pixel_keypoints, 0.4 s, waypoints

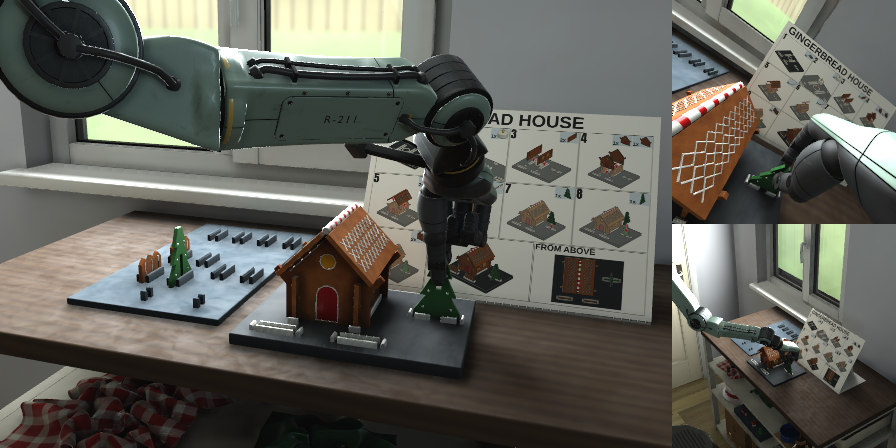R 134 56 819, -2 94 34, 40 -31 86, 0, tips 19 45 148, 22 66 150, 8 54 76, -14 51 68. Base. Camera 351, 2 -96 -26

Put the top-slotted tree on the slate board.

R611428500602569498607559502t500495500i499506500m500500501r500499500 B500500500
